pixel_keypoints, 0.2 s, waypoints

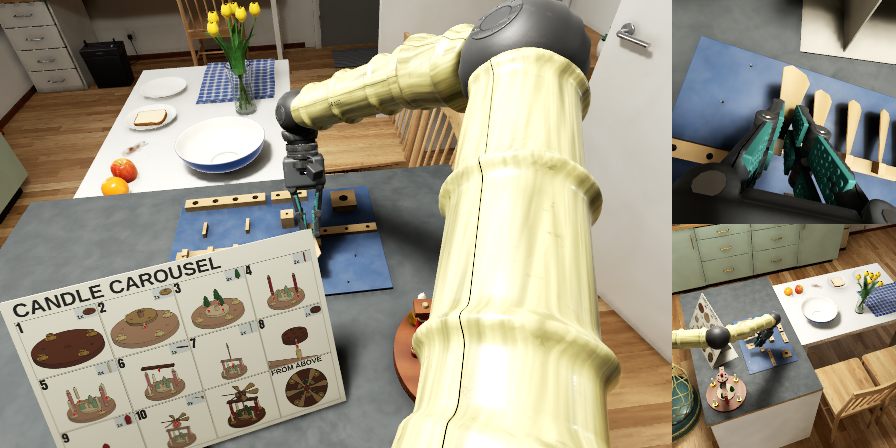R -54 5 877, 8 96 28, -99 10 -5, 11. Base. Camera 698, -4 -73 -69

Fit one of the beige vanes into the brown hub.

R470394454483483455471485455 B500500500
